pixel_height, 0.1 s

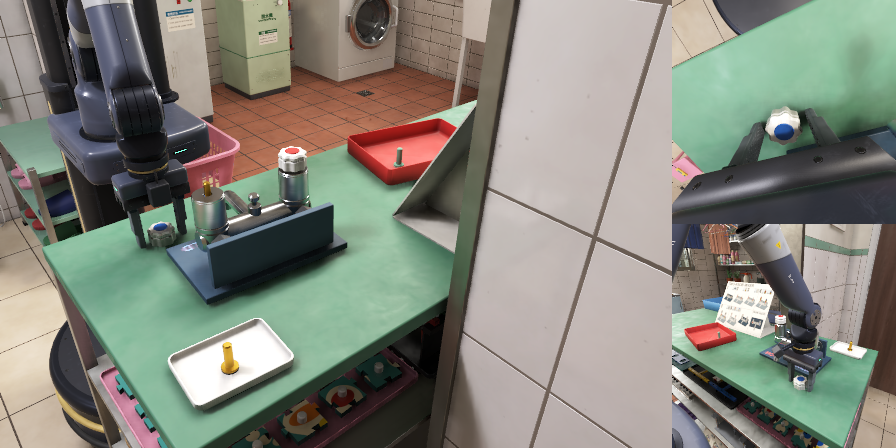R -300 536 815, 1 100 1, 82 -1 58, 62. Base. Camera 552, 0 54 84, 100 -1 0

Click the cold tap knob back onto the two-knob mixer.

R160232016500500500460 B500500500
